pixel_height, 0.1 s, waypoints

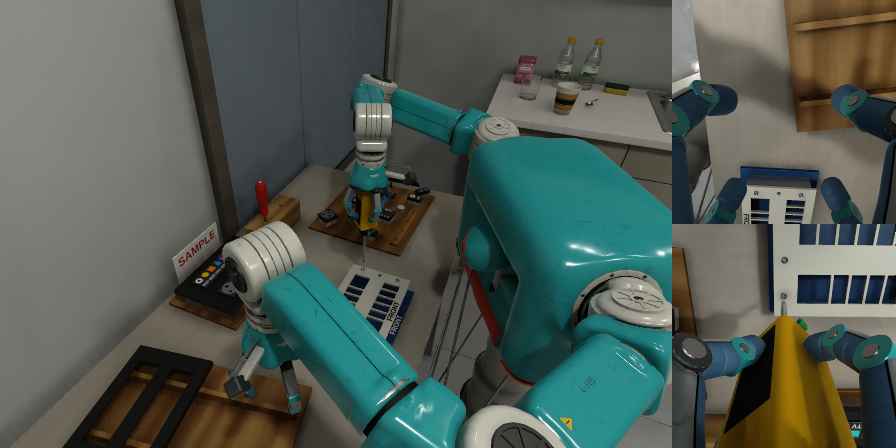R 67 529 774, -1 100 1, -93 -1 -36, 35, tips 0 -24 122, 25 0 122, 0 25 122, -24 0 122. L -76 509 342, 1 100 1, -91 1 -42, 76, tips 0 45 123, 44 0 123, 0 -45 123, -44 0 123. Base. Camera 757, 0 59 81, 100 0 0

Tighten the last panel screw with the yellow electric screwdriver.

R366213222500500500486t500528483i462500475m500461473r538500474 L281377247500502500501t500499500i500500500m500500500r500500500 B499500500
